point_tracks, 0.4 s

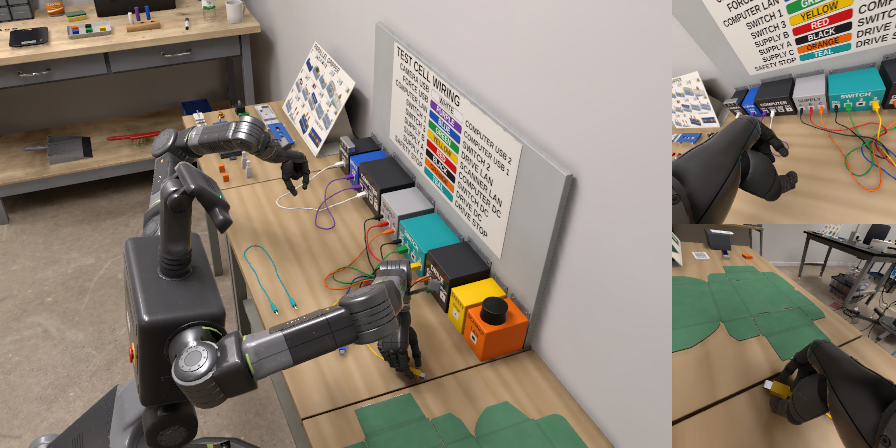R 182 335 1502, 40 84 36, -46 53 -72, 14, tips 15 26 125, 15 67 126, 6 43 74, -10 40 66, -22 39 60. L -97 -96 1718, 20 87 44, -63 46 -62, 12, tips 14 -28 124, 15 -66 126, 7 -43 74, -10 -40 66, -21 -39 59. Base. Camera 1183, 0 -81 -59
0: (394.2, 326.7, 1.458)
1: (415.7, 362.1, 1.514)
2: (410.4, 372.1, 1.489)
3: (0.015, 0.026, 0.125)
4: (0.015, 0.067, 0.126)
5: (0.006, 0.043, 0.074)
6: (-0.010, 0.040, 0.066)
7: (-0.022, 0.039, 0.060)
10: (288.0, 145.3, 1.665)
11: (294.4, 189.6, 1.708)
12: (302.5, 184.5, 1.728)
13: (0.014, -0.028, 0.124)
14: (0.015, -0.066, 0.126)
15: (0.007, -0.043, 0.074)
16: (-0.010, -0.040, 0.066)
17: (-0.021, -0.039, 0.059)
base: (0.000, 0.000, 0.000)

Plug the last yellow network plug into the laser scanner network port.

0: (394.3, 329.0, 1.462)
1: (415.7, 364.3, 1.518)
2: (410.5, 374.1, 1.494)
3: (0.015, 0.027, 0.125)
5: (0.006, 0.043, 0.073)
7: (-0.021, 0.039, 0.059)
10: (288.1, 145.3, 1.665)
11: (294.5, 189.6, 1.709)
12: (302.5, 184.6, 1.728)
13: (0.015, -0.028, 0.124)
14: (0.015, -0.066, 0.125)
17: (-0.021, -0.039, 0.060)
